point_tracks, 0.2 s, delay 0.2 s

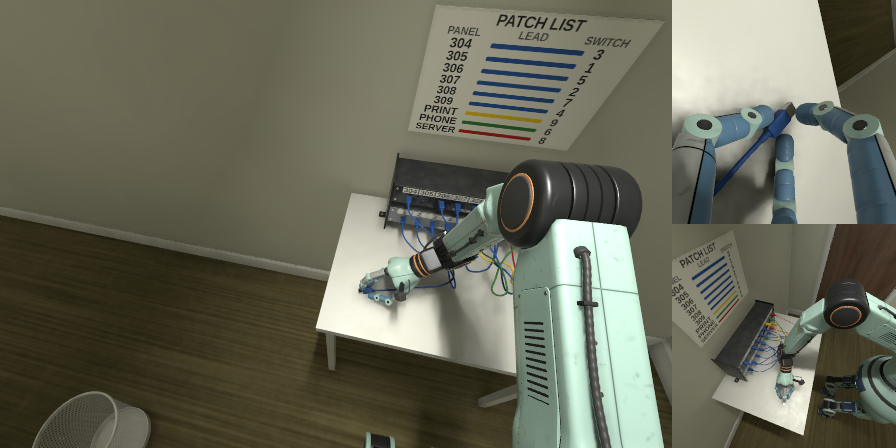R 92 177 801, -72 46 52, -39 -89 24, 24, tips 0 -19 145, 18 10 147, -17 11 147. Base. Camera 758, 0 -62 -78
0: (405.0, 271.0, 0.739)
1: (371.6, 294.9, 0.796)
2: (364.9, 279.9, 0.807)
3: (0.000, -0.019, 0.145)
4: (0.018, 0.010, 0.147)
5: (-0.017, 0.011, 0.147)
base: (0.000, 0.000, 0.000)

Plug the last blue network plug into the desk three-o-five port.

0: (404.7, 271.9, 0.742)
1: (370.7, 293.8, 0.800)
2: (365.5, 282.2, 0.809)
3: (0.000, -0.017, 0.146)
4: (0.011, 0.007, 0.147)
5: (-0.013, 0.008, 0.147)
